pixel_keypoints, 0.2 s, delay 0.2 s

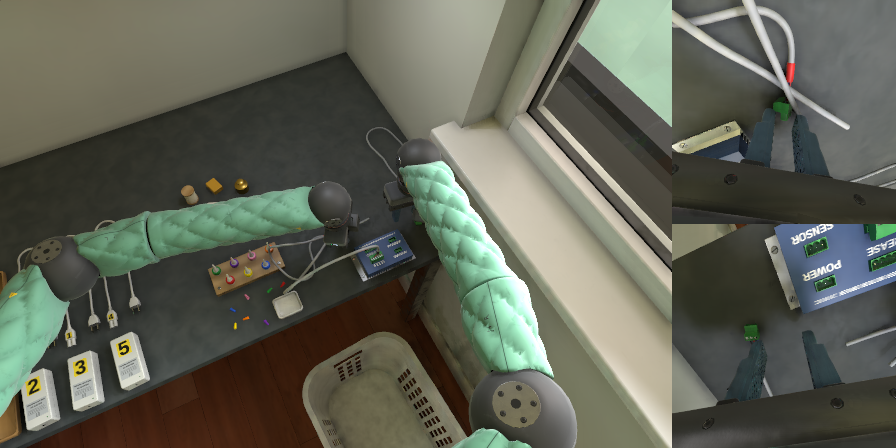R 166 -25 1042, 1 49 87, -96 26 -13, 38. L 22 24 1053, 17 30 94, 12 -95 29, 19. Camera 1722, -2 -48 -88

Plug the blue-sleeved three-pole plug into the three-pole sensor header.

R574441500579479500556488500 L500490500509508497507519503
